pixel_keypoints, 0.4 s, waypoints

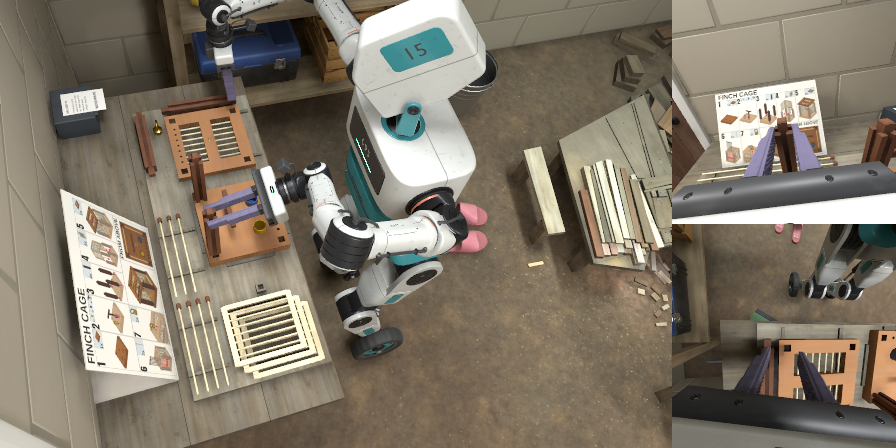R -303 -386 1711, 0 58 81, 20 79 -57, 50. L -284 -17 1364, -94 34 -3, -32 -85 42, 30. Base. Camera 2328, 12 -47 -87

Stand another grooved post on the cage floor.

R396252518394282518399309525 L425461500375482496377493505 B500500500
